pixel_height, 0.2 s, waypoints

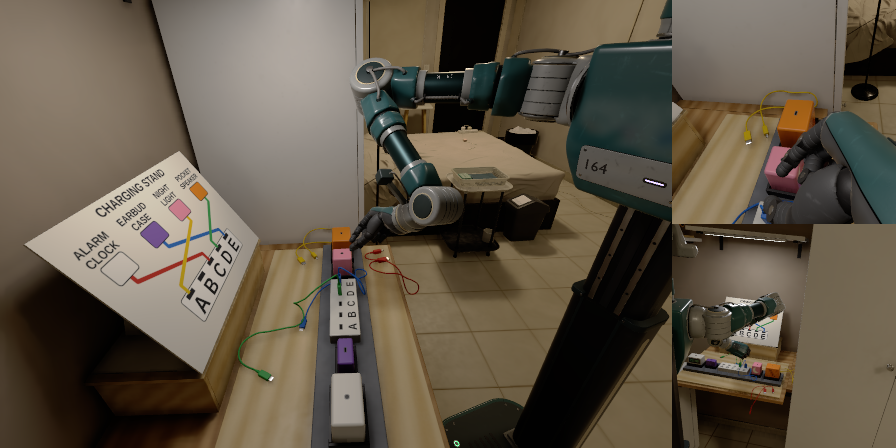R 23 375 586, -70 72 -1, 4 5 100, 10, tips 15 29 124, 16 64 125, 6 44 74, -10 40 66, -21 39 59. Base. Camera 556, -2 49 87, 100 5 0

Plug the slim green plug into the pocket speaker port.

R353241181500500500510t500489503i499512502m500500500r500500499l500500500 B500500500
